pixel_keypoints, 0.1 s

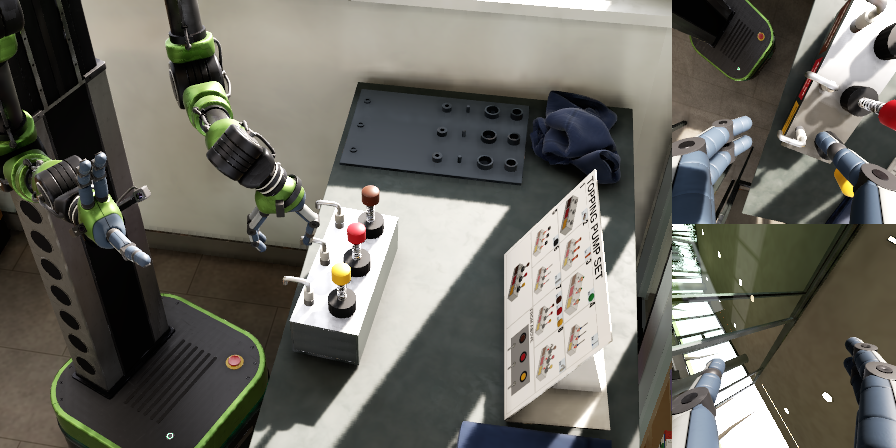R -298 -17 1320, 41 -9 -91, -44 -89 -11, 126, tips 0 -75 146, 12 74 147, -12 74 147. L -98 30 1830, 3 70 71, 100 -5 1, 69, tips 0 44 146, 12 -43 146, -12 -43 146. Base. Camera 1551, -3 -70 -71

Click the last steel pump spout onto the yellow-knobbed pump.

R265492500t500500500i500500500m500500500 L435439503464512499415504507t500501499i500500500m500500500 B500500500
